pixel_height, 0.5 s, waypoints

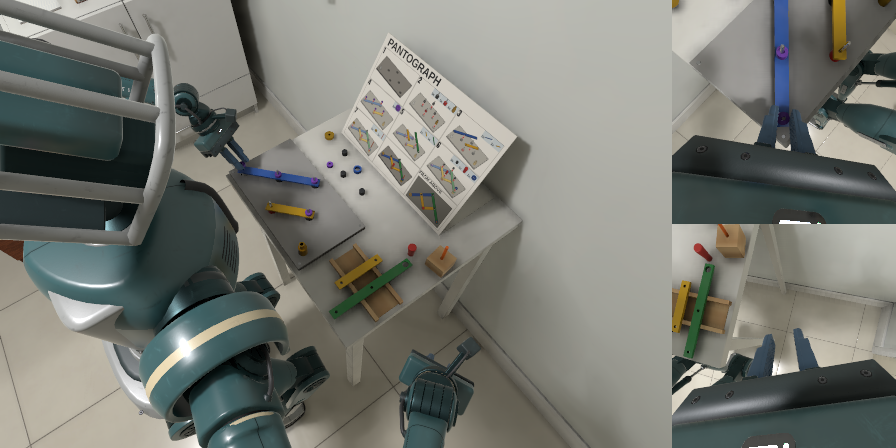R 163 813 162, 26 86 43, 86 -1 -50, 27. L -282 867 695, 46 87 -21, -43 1 -90, 17. Base. Camera 928, -3 87 50, 100 4 0

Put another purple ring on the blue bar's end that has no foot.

L241164048500500500496 B500500500
